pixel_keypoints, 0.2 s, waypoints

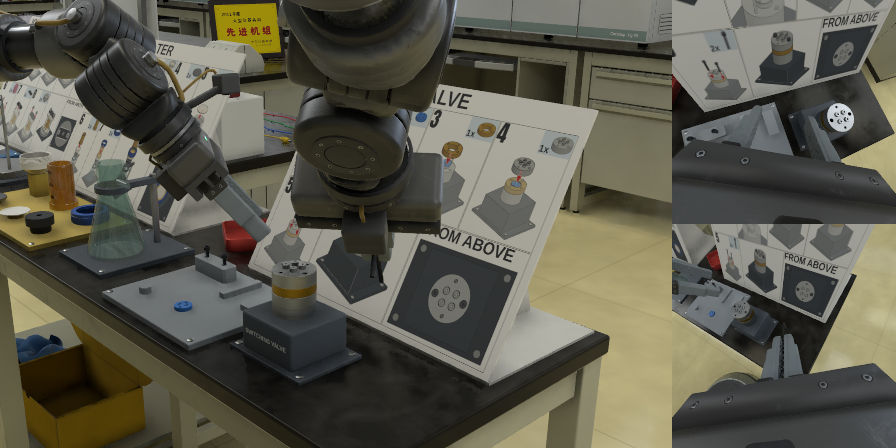R 35 18 719, 10 45 89, 99 5 -14, 3. L -94 -5 952, 63 68 37, 21 31 -93, 60. Base. Camera 423, 0 -95 -32

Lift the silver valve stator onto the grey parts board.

R530427500529529499550531500 L362387460438524448437489454 B500500500
